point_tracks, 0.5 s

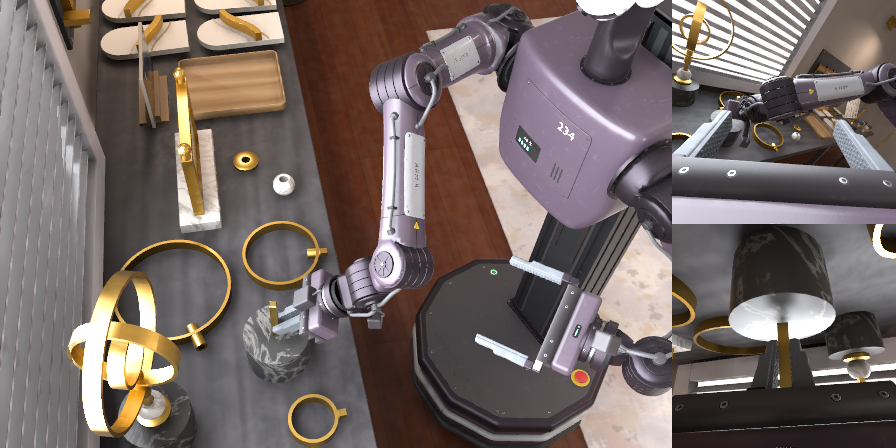R -95 175 1244, -72 39 58, -3 81 -59, 11. L 233 109 997, -86 -37 35, 44 -89 14, 110. Camera 1223, 1 -59 -81
0: (329.4, 300.1, 1.175)
1: (281.3, 314.8, 1.254)
2: (279.9, 330.8, 1.235)
10: (585.0, 336.9, 0.955)
11: (519.3, 259.2, 1.006)
12: (481.9, 343.0, 0.988)

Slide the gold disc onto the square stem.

0: (329.1, 300.2, 1.175)
1: (281.8, 310.5, 1.259)
2: (279.5, 335.1, 1.231)
10: (584.9, 336.8, 0.955)
11: (519.3, 259.1, 1.006)
12: (481.9, 342.8, 0.988)
